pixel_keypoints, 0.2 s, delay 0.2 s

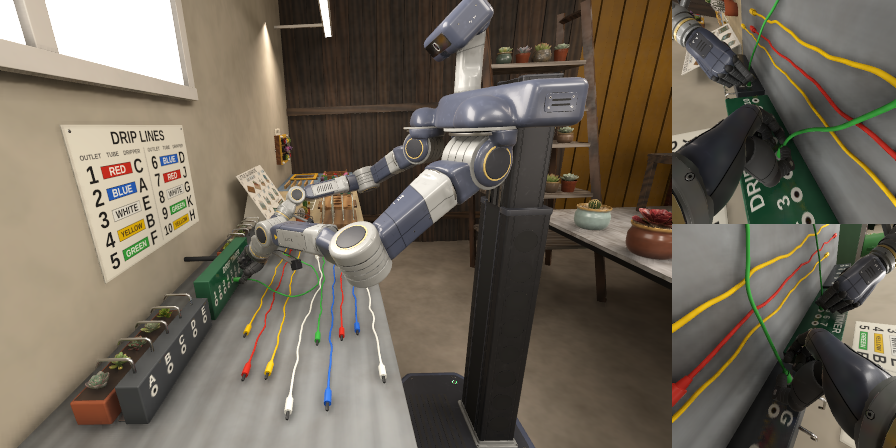R -270 100 1137, -64 68 36, -1 46 -89, 9, tips 18 30 107, 18 64 108, 6 44 74, -10 40 66, -21 39 59. L -275 167 923, -64 76 14, -2 16 -99, 0, tips 18 -35 107, 19 -54 109, 6 -44 74, -10 -40 66, -21 -40 59. Base. Camera 458, -4 -95 -30

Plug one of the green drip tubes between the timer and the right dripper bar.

R444506500426536504424544495t500500500i500500500m500500500r500500500l500499500 L427538498400586492403581502t500488494i502512492m500500496r500500496l501500497
